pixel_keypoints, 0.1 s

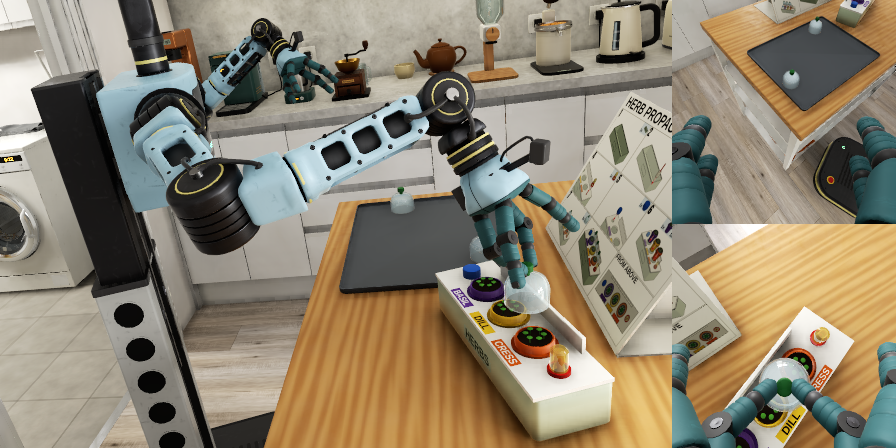R 246 41 692, 52 85 -2, -66 39 -65, 112, tips 19 -80 124, 19 79 125, -19 13 131, -19 -13 131. L -59 -355 1480, 59 75 -28, -72 34 -61, 112, tips 19 66 131, 19 -66 131, -19 -66 131, -19 66 131. Camera 1385, -15 -91 -39

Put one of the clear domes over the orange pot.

R655458474732553467679626472t500500500i500500500m500482492r500518492 L451252500
